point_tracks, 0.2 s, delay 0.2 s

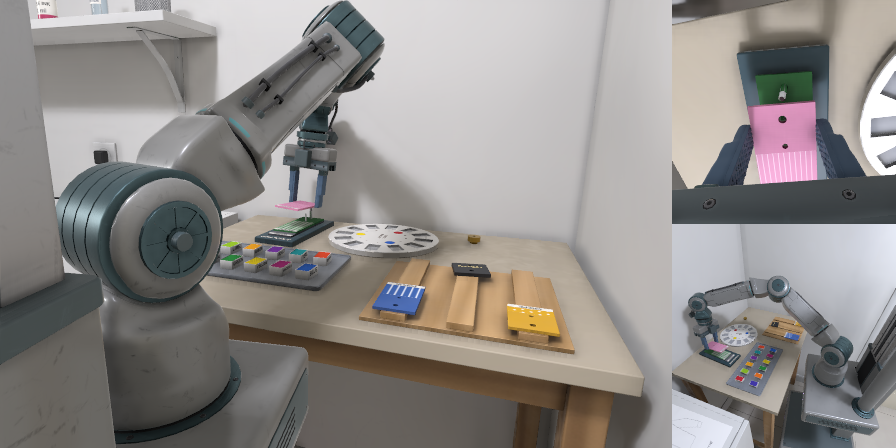R -69 -55 1020, -11 97 20, 91 18 -37, 54. Base. Camera 255, 1 -97 -23
0: (310.3, 145.8, 0.996)
1: (290.6, 196.4, 1.034)
2: (319.4, 201.7, 1.006)
base: (0.000, 0.000, 0.000)

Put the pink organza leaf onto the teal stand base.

0: (311.1, 146.2, 1.001)
1: (293.4, 197.0, 1.037)
2: (318.7, 201.4, 1.012)
